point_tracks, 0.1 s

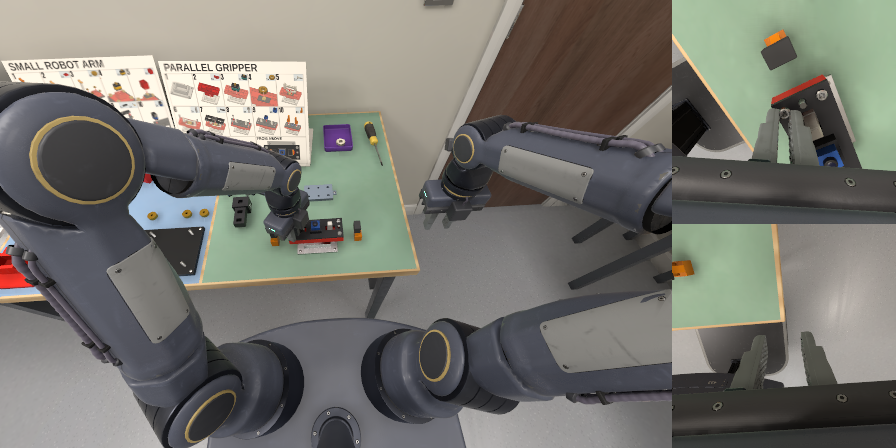R 221 -3 589, 0 52 85, 100 -6 4, 32. L -107 26 679, 0 53 85, 46 -76 47, 9. Base. Head -4 58. Camera 671, 0 -53 -85
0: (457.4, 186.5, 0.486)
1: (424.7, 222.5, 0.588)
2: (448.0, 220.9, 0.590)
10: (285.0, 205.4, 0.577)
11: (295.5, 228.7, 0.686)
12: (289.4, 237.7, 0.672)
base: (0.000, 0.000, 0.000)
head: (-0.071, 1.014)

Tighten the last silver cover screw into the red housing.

0: (457.3, 186.5, 0.486)
1: (424.7, 222.4, 0.588)
2: (448.0, 220.9, 0.590)
10: (283.9, 206.1, 0.576)
11: (296.0, 231.2, 0.682)
12: (287.0, 236.5, 0.674)
